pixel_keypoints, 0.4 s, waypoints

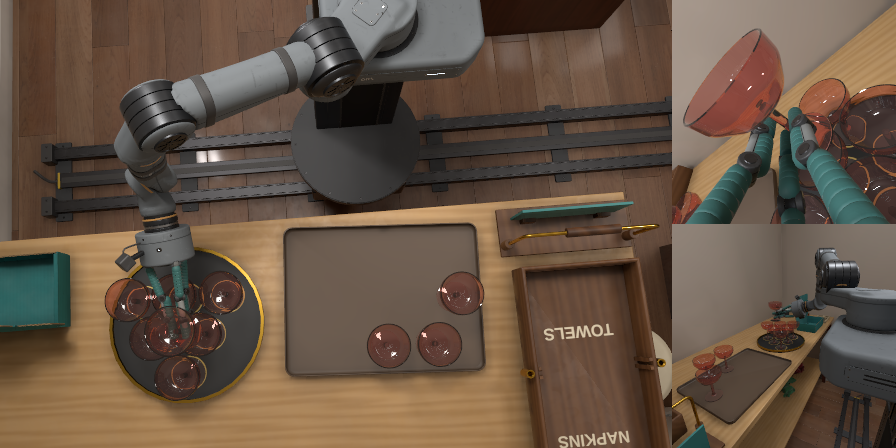R -293 203 1183, 15 98 16, -99 16 -3, 17. Base. Camera 2253, 1 -17 -99

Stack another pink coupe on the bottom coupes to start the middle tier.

R326583508338671508328673508 B500500500
